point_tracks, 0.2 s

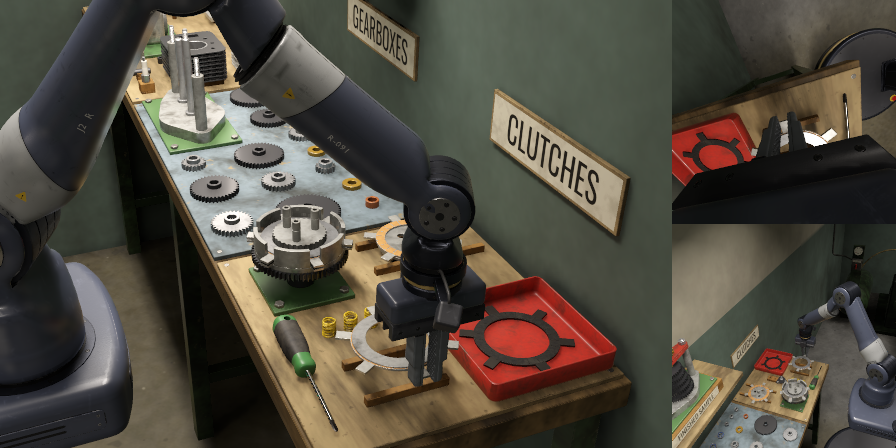R 101 166 996, -1 86 51, -93 18 -32, 13. Base. Camera 715, 0 -86 -51
0: (430.7, 282.1, 0.936)
1: (437.0, 366.4, 1.002)
2: (411.1, 373.2, 0.991)
base: (0.000, 0.000, 0.000)

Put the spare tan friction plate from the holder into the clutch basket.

0: (428.7, 260.7, 0.928)
1: (429.8, 348.2, 0.992)
2: (413.8, 352.2, 0.985)
